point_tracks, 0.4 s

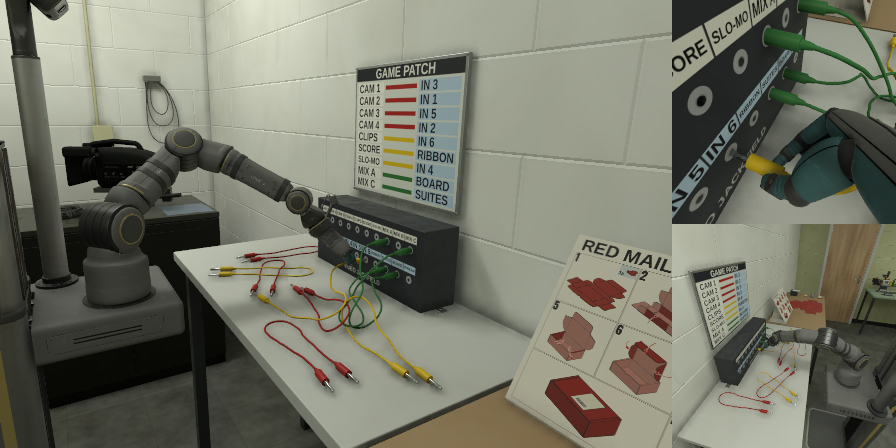R 40 100 1223, 36 62 70, 52 49 -70, 3, tips 14 28 104, 13 50 105, 5 38 53. Base. Camera 459, 1 -97 -24
0: (333.4, 233.3, 1.139)
1: (347.5, 257.8, 1.231)
2: (352.2, 262.6, 1.215)
3: (0.014, 0.028, 0.104)
4: (0.013, 0.050, 0.105)
5: (0.005, 0.038, 0.053)
base: (0.000, 0.000, 0.000)

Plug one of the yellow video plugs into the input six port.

0: (337.3, 231.1, 1.151)
1: (351.3, 255.9, 1.242)
2: (355.3, 259.9, 1.228)
3: (0.017, 0.057, 0.089)
4: (0.020, 0.020, 0.089)
